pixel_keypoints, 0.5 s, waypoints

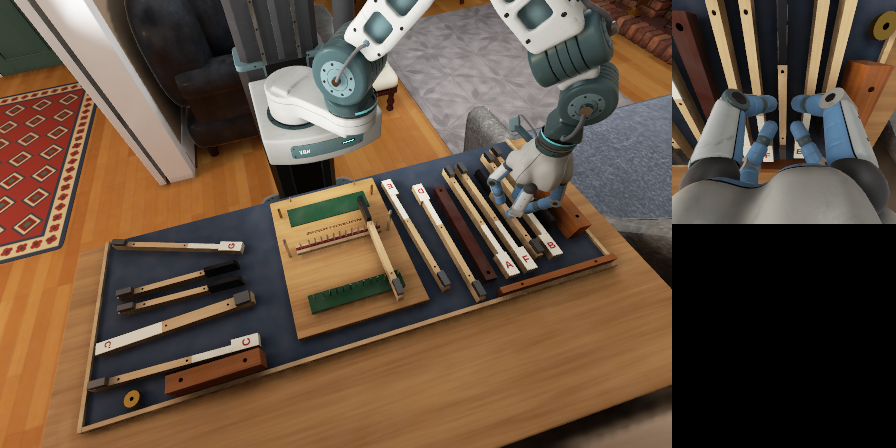R 383 -46 681, 6 55 83, 87 38 -32, 33, tips 0 -26 158, 27 0 157, 0 26 157, -27 0 158. Base. Camera 621, -6 -56 -83

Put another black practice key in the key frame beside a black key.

R696422538661472530682483535t500506500i496500501m500496501r506500500 B500500500
